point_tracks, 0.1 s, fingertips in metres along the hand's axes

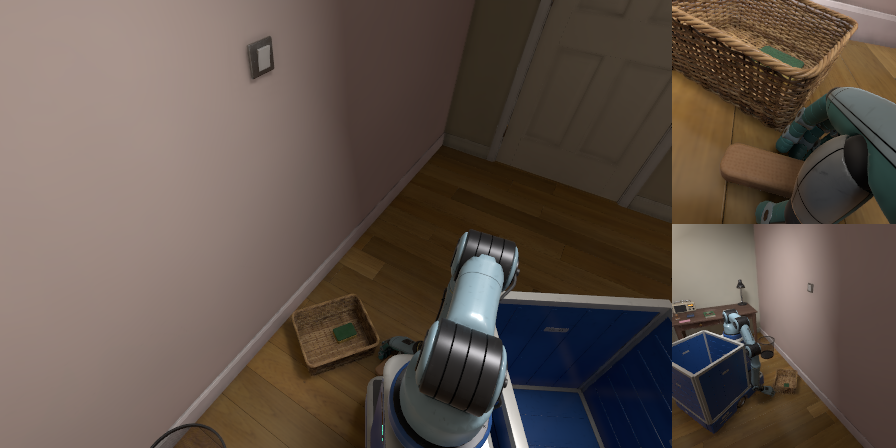R 207 543 1499, -30 80 52, -54 -59 60, 56, tips 18 19 148, 25 93 150, 5 93 149, -15 94 145, -33 95 130. Camera 1460, 1 -72 -70
0: (399.8, 342.6, 1.437)
1: (394.1, 370.2, 1.476)
2: (381.9, 354.4, 1.522)
3 thumb: (0.018, 0.019, 0.148)
4 index: (0.025, 0.093, 0.150)
5 middle: (0.005, 0.093, 0.149)
6 ring: (-0.015, 0.094, 0.145)
7 little: (-0.033, 0.095, 0.130)

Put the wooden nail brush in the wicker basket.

0: (399.8, 342.5, 1.436)
1: (393.5, 369.3, 1.479)
2: (382.5, 355.2, 1.519)
3 thumb: (0.018, 0.024, 0.148)
4 index: (0.025, 0.087, 0.150)
5 middle: (0.005, 0.087, 0.149)
6 ring: (-0.015, 0.089, 0.145)
7 little: (-0.033, 0.089, 0.130)
